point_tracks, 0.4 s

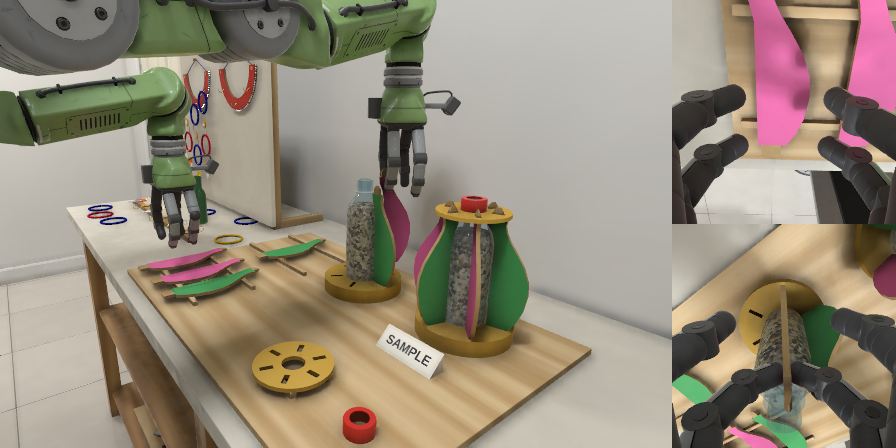R 103 -67 707, 0 96 27, 7 26 -96, 59, tips 18 -37 147, 18 37 147, -18 9 143, -18 -6 142. L -301 20 817, -1 96 27, 61 21 -76, 48, tips 19 32 146, 18 -32 146, -18 -32 146, -18 32 146. Base. Camera 1066, 1 -96 -27
0: (400.9, 106.3, 0.675)
1: (393.1, 178.3, 0.745)
2: (403.3, 186.7, 0.669)
3: (0.018, -0.037, 0.147)
4: (0.018, 0.037, 0.147)
5: (-0.018, 0.009, 0.143)
6: (-0.018, -0.006, 0.142)
10: (169.8, 170.4, 0.785)
11: (182.2, 238.0, 0.791)
12: (170.2, 229.6, 0.843)
13: (0.019, 0.032, 0.146)
14: (0.018, -0.032, 0.146)
15: (-0.018, -0.032, 0.146)
16: (-0.018, 0.032, 0.146)
base: (0.000, 0.000, 0.000)

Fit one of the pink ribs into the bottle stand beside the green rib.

0: (400.7, 108.9, 0.681)
1: (393.5, 180.5, 0.750)
2: (403.7, 188.5, 0.673)
3: (0.018, -0.038, 0.147)
4: (0.018, 0.038, 0.147)
5: (-0.018, -0.005, 0.136)
6: (-0.018, 0.007, 0.135)
10: (171.6, 188.2, 0.796)
11: (183.6, 254.8, 0.802)
12: (171.9, 245.4, 0.854)
15: (-0.018, -0.033, 0.146)
